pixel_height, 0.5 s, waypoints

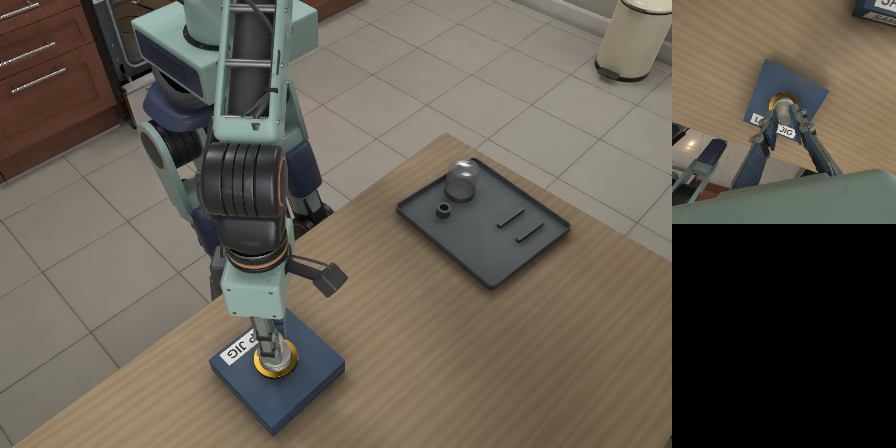R -83 641 372, 0 100 0, -10 0 -100, 24. Base. Camera 729, 0 75 66, 100 1 0

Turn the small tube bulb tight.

R272338087500610500494 B500500500
